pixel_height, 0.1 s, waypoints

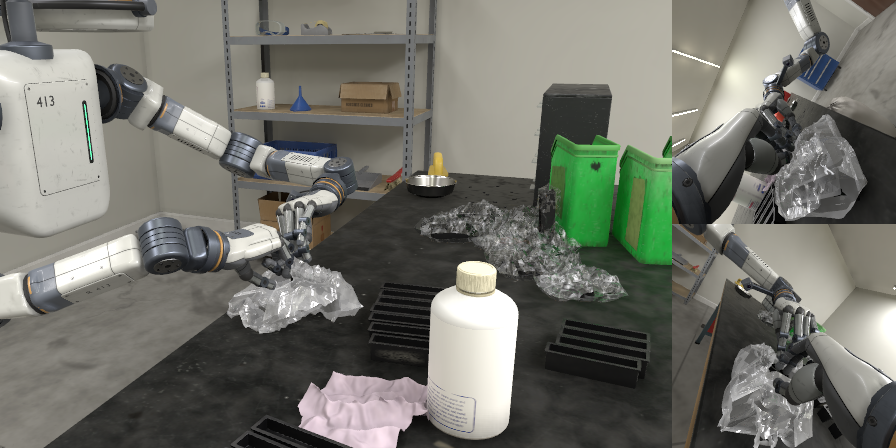R -99 357 886, 40 83 39, 60 -56 58, 11, tips 15 34 123, 23 60 125, 6 61 124, -10 40 65, -21 39 59. L -70 342 924, -2 77 -64, 60 52 61, 0, tips 13 -41 124, 23 -50 126, 3 -46 124, -12 -47 122, -28 -84 109. Camera 425, 0 29 96, 100 1 0

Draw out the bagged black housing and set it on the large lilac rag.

R275289045500499500504t499497502i500501501m500501500r500500501l500500501 L294258084501500500500t504480492i497514494m501505497r500500500l500500500
